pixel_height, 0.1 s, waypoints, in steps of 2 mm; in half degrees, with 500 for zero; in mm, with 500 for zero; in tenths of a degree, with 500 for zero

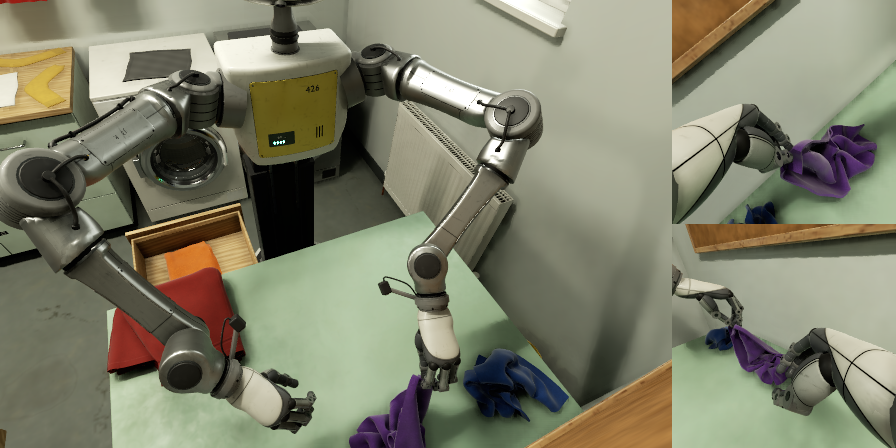R -37 751 226, 45 82 35, 69 -7 -72, 25, tips 16 33 133, 25 73 135, 6 75 134, -11 77 131. L 218 754 261, 5 97 -22, -19 23 95, 0, tips 19 -52 133, 26 -66 137, 6 -65 132, -11 -61 131. Base. Camera 1748, 3 75 66, 100 -5 0

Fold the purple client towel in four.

R300386501506502495509t499493501i500504500m500501501r500500500 L428361512498504499500t505462476i494529487m500505498r500499500 B500500500
